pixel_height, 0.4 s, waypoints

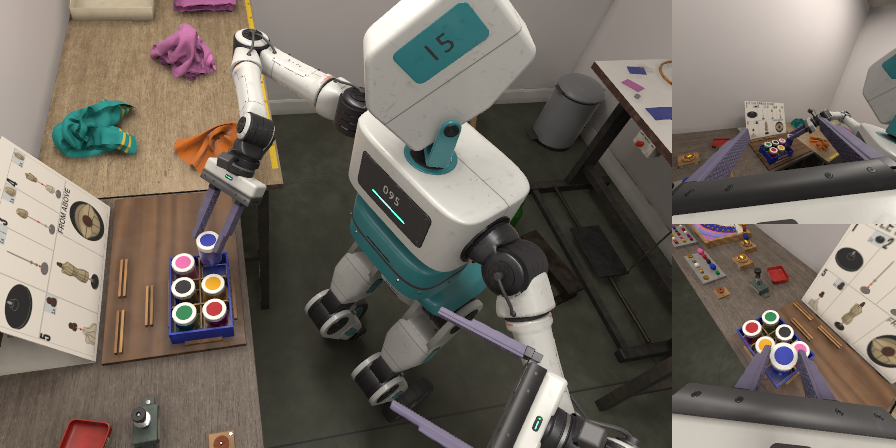R -184 879 606, -36 77 -53, -83 0 56, 49. L 184 618 249, -85 7 52, 45 -40 80, 128. Base. Camera 1042, 8 79 60, 99 -10 0

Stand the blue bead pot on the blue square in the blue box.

R210252110500500500494 L423360424 B500500500
